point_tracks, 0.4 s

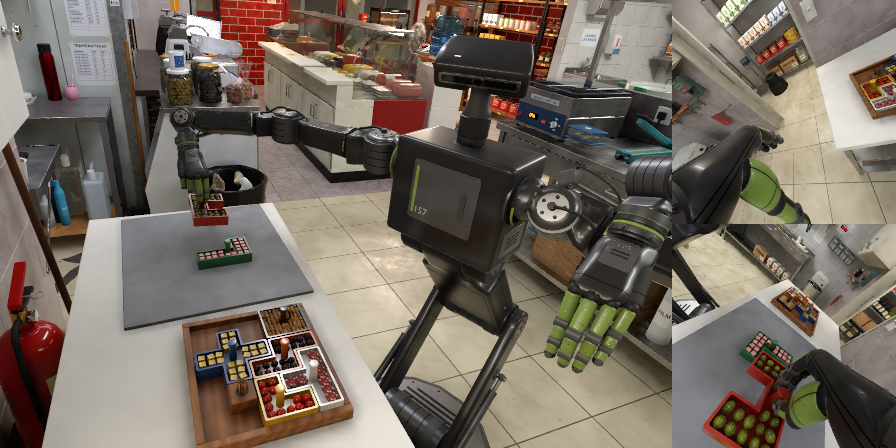R -385 -75 1269, -6 89 46, 43 44 -79, 6, tips 15 35 124, 23 57 125, 6 54 125, -10 42 56, -22 41 51. L 316 143 591, -7 88 47, 70 -29 65, 96, tips 15 12 123, 21 -106 124, 4 -106 125, -13 -107 122, -28 -104 102. Base. Camera 684, 7 -88 -46
0: (196.8, 156.7, 1.214)
1: (199.5, 195.0, 1.280)
2: (201.2, 198.5, 1.259)
3: (0.015, 0.035, 0.124)
4: (0.023, 0.057, 0.125)
5: (0.006, 0.054, 0.125)
6: (-0.010, 0.042, 0.056)
7: (-0.022, 0.041, 0.051)
10: (603.5, 253.4, 0.535)
11: (586.6, 311.8, 0.629)
12: (555.5, 350.8, 0.554)
13: (0.015, 0.012, 0.123)
14: (0.021, -0.106, 0.124)
15: (0.004, -0.106, 0.125)
16: (-0.013, -0.107, 0.122)
17: (-0.028, -0.104, 0.102)
base: (0.000, 0.000, 0.000)

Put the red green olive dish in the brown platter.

0: (197.3, 158.1, 1.193)
1: (200.4, 197.4, 1.256)
2: (201.1, 200.3, 1.240)
3: (0.015, 0.046, 0.120)
4: (0.023, 0.051, 0.123)
5: (0.006, 0.049, 0.122)
7: (-0.021, 0.041, 0.052)
10: (603.7, 253.5, 0.535)
11: (586.7, 311.9, 0.629)
12: (555.6, 350.9, 0.554)
